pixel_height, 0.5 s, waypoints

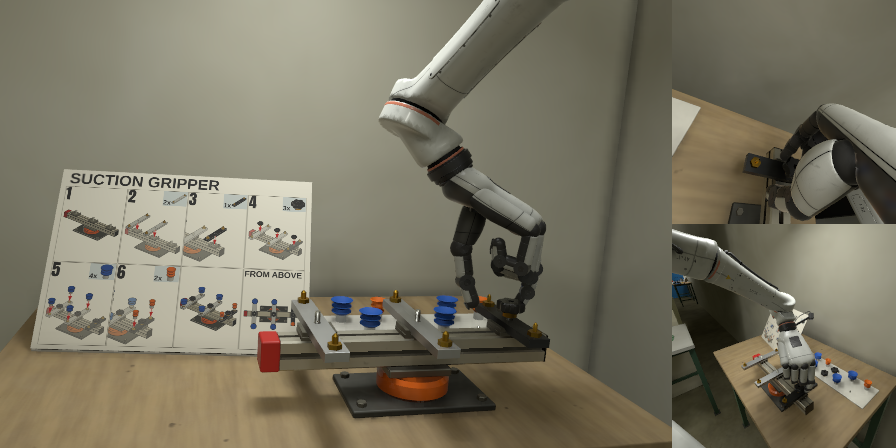R 246 230 839, 1 100 -1, 99 -1 -10, 26, tips 21 35 177, 22 101 179, 9 62 98, -14 58 87, -31 56 81. Base. Camera 363, 1 16 99, 100 -6 0

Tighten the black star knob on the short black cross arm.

R527307134500496501496t500500500i500492498m500500506r500499505l500499503 B500500500
